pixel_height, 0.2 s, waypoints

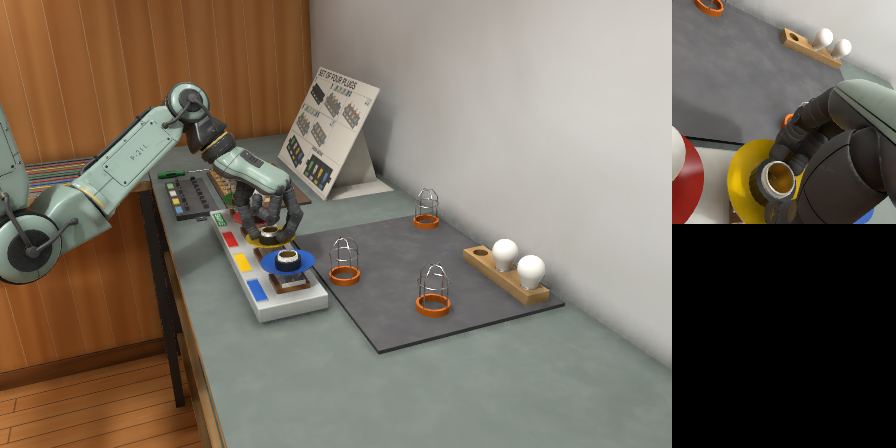R -135 425 969, 1 100 0, 99 -1 -16, 34, tips 14 30 148, 32 84 150, 7 82 149, -13 52 67. Base. Camera 512, -1 39 92, 100 3 0

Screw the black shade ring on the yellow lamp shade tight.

R268228089500501500485t505506499i499496499m500499499r500500500 B500500500
